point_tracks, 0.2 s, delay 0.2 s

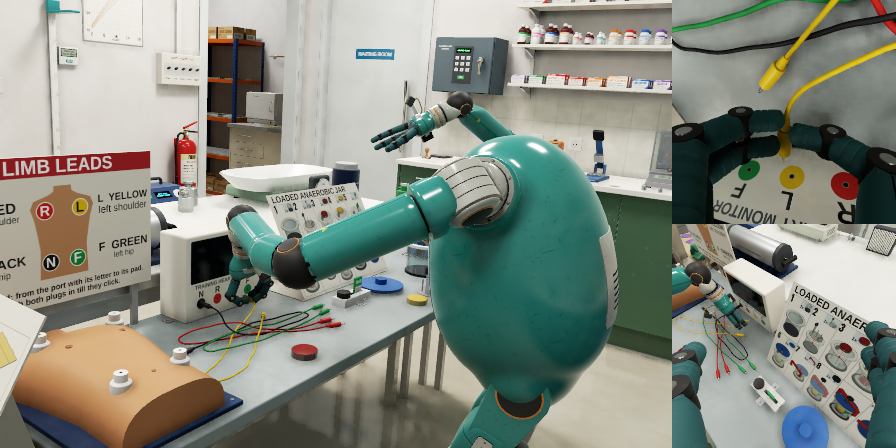R 128 -212 1664, -88 47 -4, -16 -22 96, 126, tips 0 -75 146, 12 74 147, -12 74 147. L -208 188 1507, 0 84 55, -77 35 -53, 4, tips 0 12 130, 12 -8 130, -12 -10 131. Base. Camera 558, 6 -98 -21
0: (421.7, 123.4, 1.669)
1: (389.4, 146.8, 1.593)
2: (376.5, 141.6, 1.734)
3: (0.000, -0.075, 0.146)
4: (0.012, 0.074, 0.147)
5: (-0.012, 0.074, 0.147)
10: (245.7, 260.6, 1.442)
11: (245.4, 302.2, 1.501)
12: (253.8, 298.1, 1.514)
13: (0.000, 0.012, 0.130)
14: (0.012, -0.008, 0.130)
15: (-0.012, -0.010, 0.131)
base: (0.000, 0.000, 0.000)

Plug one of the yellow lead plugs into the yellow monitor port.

0: (421.7, 123.4, 1.669)
1: (389.4, 146.7, 1.593)
2: (376.5, 141.6, 1.734)
10: (248.1, 260.9, 1.445)
11: (247.0, 301.5, 1.507)
12: (252.8, 297.3, 1.520)
13: (0.000, 0.002, 0.123)
14: (0.012, 0.000, 0.125)
15: (-0.012, 0.001, 0.125)
